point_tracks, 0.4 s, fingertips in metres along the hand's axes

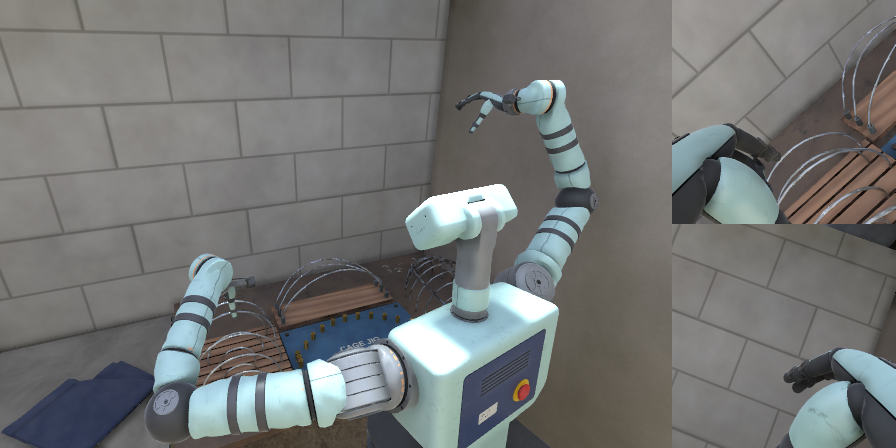R 362 -298 1023, -62 50 60, -17 -83 52, 81, tips 13 -10 103, 18 89 104, 3 90 105. L -278 214 980, 11 86 50, 34 44 -83, 61, tips 13 11 103, 13 -89 104, 5 -37 63. Base. Camera 827, 0 -92 -40
0: (503.0, 85.3, 0.951)
1: (471.1, 129.2, 0.997)
2: (458.3, 104.7, 1.050)
3 thumb: (0.013, -0.010, 0.103)
4 index: (0.018, 0.089, 0.104)
5 middle: (0.003, 0.090, 0.105)
10: (219.4, 267.1, 0.920)
11: (233.1, 312.6, 0.947)
12: (229.9, 293.7, 1.014)
13 thumb: (0.013, 0.011, 0.103)
14 index: (0.013, -0.089, 0.104)
15 middle: (0.005, -0.037, 0.063)
base: (0.000, 0.000, 0.000)

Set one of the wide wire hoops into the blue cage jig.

0: (503.0, 85.4, 0.952)
1: (471.1, 129.3, 0.998)
2: (458.3, 104.8, 1.050)
10: (217.1, 269.0, 0.919)
11: (230.4, 314.6, 0.945)
12: (227.2, 295.8, 1.012)
13 thumb: (0.013, 0.010, 0.103)
14 index: (0.014, -0.089, 0.104)
15 middle: (0.005, -0.036, 0.062)
